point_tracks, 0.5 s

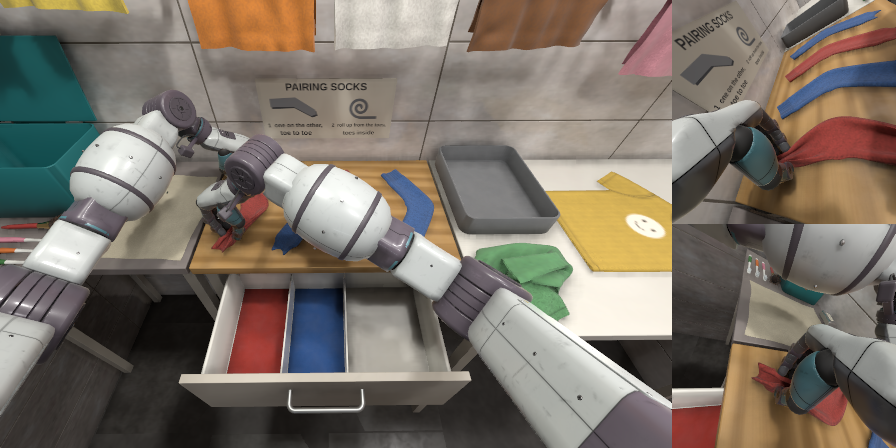R -255 17 724, 0 67 74, -89 -34 31, 21, tips 22 39 152, 30 78 154, 6 81 154. L -255 -128 854, -2 64 77, -87 36 -32, 20, tips 22 -39 152, 29 -77 153, 6 -82 153. Base. Head 0 48. Camera 1408, 0 -67 -74
0: (214.1, 193.1, 0.635)
1: (235.6, 233.2, 0.718)
2: (222.4, 227.3, 0.730)
3: (0.022, 0.039, 0.152)
4: (0.030, 0.078, 0.154)
5: (0.006, 0.081, 0.154)
10: (234.8, 142.1, 0.762)
11: (238.0, 180.2, 0.848)
12: (251.6, 175.8, 0.861)
13: (0.022, -0.039, 0.152)
14: (0.029, -0.077, 0.153)
15: (0.006, -0.082, 0.153)
base: (0.000, 0.000, 0.000)
head: (0.000, 0.837)

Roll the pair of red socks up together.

0: (214.3, 193.4, 0.636)
1: (234.3, 232.8, 0.720)
2: (223.9, 228.2, 0.730)
3: (0.022, 0.044, 0.152)
4: (0.030, 0.073, 0.153)
5: (0.006, 0.078, 0.154)
10: (235.1, 142.5, 0.764)
11: (239.9, 180.0, 0.851)
12: (250.5, 176.6, 0.861)
13: (0.022, -0.044, 0.152)
14: (0.029, -0.072, 0.153)
15: (0.006, -0.078, 0.153)
head: (0.000, 0.835)
